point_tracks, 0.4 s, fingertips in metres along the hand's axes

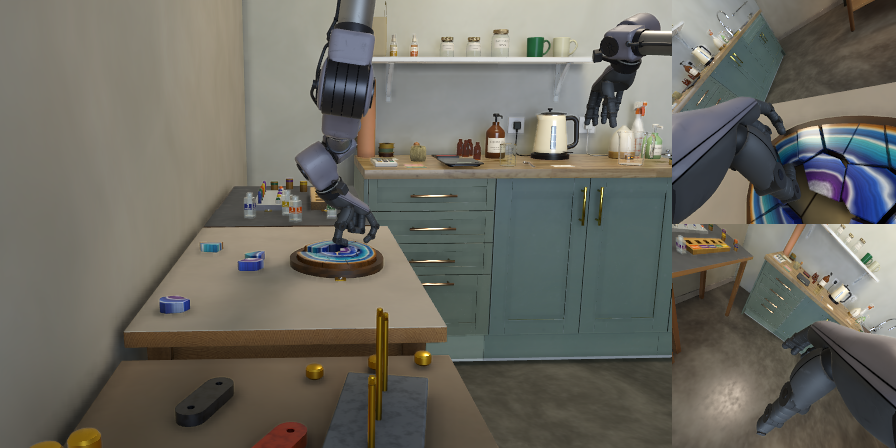R 635 -245 1548, 0 98 20, -4 -20 98, 96, tips 15 -12 123, 26 105 124, 5 106 125, -16 106 122, -40 102 103. L 43 48 1507, 0 98 20, -76 13 -63, 27, tips 15 -17 109, 24 -76 110, 5 -43 69, -11 -40 61, -27 -38 55. Base. Camera 375, 0 -98 -20
0: (605.2, 68.9, 1.524)
1: (612.0, 121.7, 1.492)
2: (590.7, 119.4, 1.605)
3 thumb: (0.015, -0.012, 0.123)
4 index: (0.026, 0.105, 0.124)
5 middle: (0.005, 0.106, 0.125)
6 ring: (-0.016, 0.106, 0.122)
7 little: (-0.040, 0.102, 0.103)
10: (354.0, 192.4, 1.483)
11: (345.9, 245.0, 1.492)
12: (361.1, 242.0, 1.522)
13 thumb: (0.015, -0.017, 0.109)
14 index: (0.024, -0.076, 0.110)
15 middle: (0.005, -0.043, 0.069)
16 ring: (-0.011, -0.040, 0.061)
17 little: (-0.027, -0.038, 0.055)
base: (0.000, 0.000, 0.000)

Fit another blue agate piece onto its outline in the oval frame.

0: (605.1, 68.9, 1.524)
1: (612.0, 121.7, 1.492)
2: (590.6, 119.4, 1.605)
10: (323.8, 183.5, 1.487)
11: (318.1, 236.1, 1.495)
12: (329.4, 233.2, 1.527)
13 thumb: (0.015, -0.022, 0.108)
14 index: (0.023, -0.071, 0.109)
15 middle: (0.005, -0.043, 0.073)
16 ring: (-0.012, -0.040, 0.066)
17 little: (-0.027, -0.038, 0.059)
